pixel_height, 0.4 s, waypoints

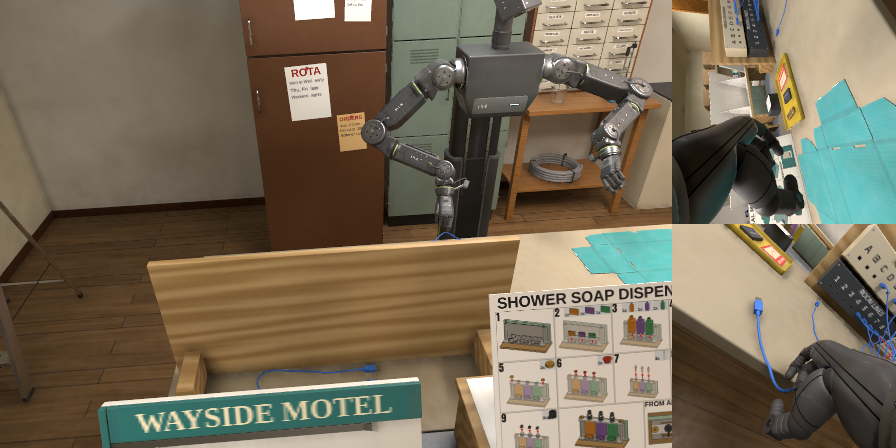R 356 998 1495, 0 100 0, -10 0 -99, 16, tips 14 19 91, 14 60 91, 5 37 63, -9 34 55, -18 33 49. L 891 833 1431, 50 68 -53, 73 0 69, 16, tips 14 -20 90, 14 -59 92, 5 -37 62, -9 -34 55, -18 -33 49. Base. Camera 1019, -2 54 84, 100 4 0

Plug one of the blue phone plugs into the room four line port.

R447219065498494503501t500500500i500500500m500500500r500499501l501500499 L619191186500500500501t500500500i500500500m500500500r500500499l500500500 B500500500
